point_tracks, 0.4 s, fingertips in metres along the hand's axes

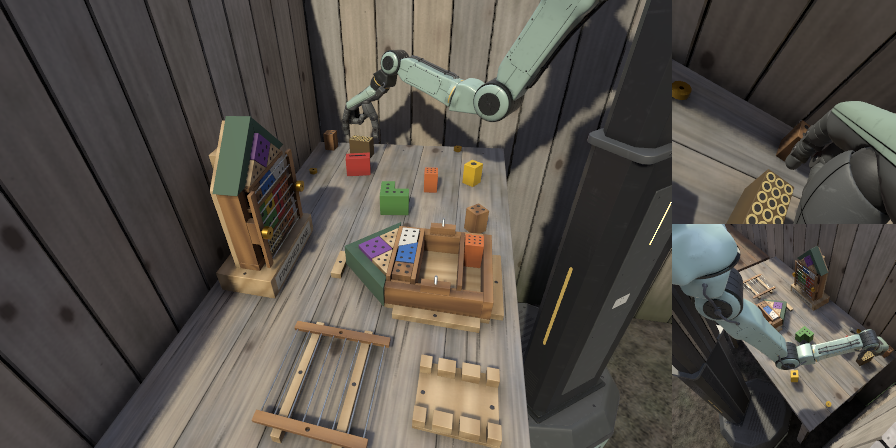R 87 -323 1343, 10 80 59, -88 -20 43, 62, tips 19 1 149, 20 112 150, 8 52 90, -13 48 79. Base. Camera 637, -10 -80 -59
0: (357.4, 96.9, 1.272)
1: (370.6, 132.2, 1.325)
2: (349.3, 129.8, 1.360)
3 thumb: (0.019, 0.001, 0.149)
4 index: (0.020, 0.112, 0.150)
5 middle: (0.008, 0.052, 0.090)
6 ring: (-0.013, 0.048, 0.079)
base: (0.000, 0.000, 0.000)

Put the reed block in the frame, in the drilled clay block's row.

0: (357.8, 101.7, 1.281)
1: (370.8, 136.5, 1.335)
2: (349.7, 134.1, 1.370)
5 middle: (0.008, 0.053, 0.089)
6 ring: (-0.013, 0.049, 0.079)
